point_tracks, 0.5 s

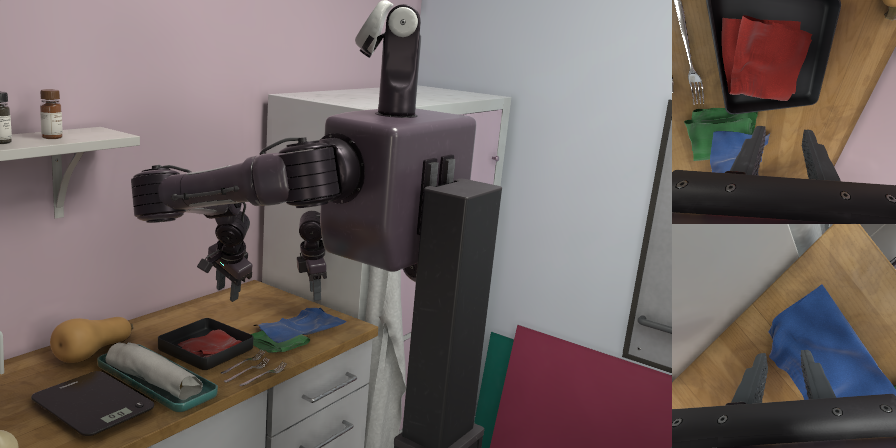R -57 189 2050, 3 88 48, 24 46 -86, 36. L -268 164 1819, -15 75 64, -73 -53 44, 40. Base. Camera 1708, 6 -96 -27
0: (312.5, 253.8, 1.993)
1: (312.3, 285.3, 2.074)
2: (316.6, 296.1, 2.026)
10: (229.5, 254.4, 1.741)
11: (218.6, 282.7, 1.832)
12: (234.6, 296.3, 1.806)
base: (0.000, 0.000, 0.000)

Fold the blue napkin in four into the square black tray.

0: (318.3, 257.2, 1.991)
1: (318.9, 288.8, 2.072)
2: (317.0, 299.9, 2.023)
10: (222.1, 253.5, 1.693)
11: (210.2, 283.1, 1.781)
12: (226.2, 297.3, 1.754)
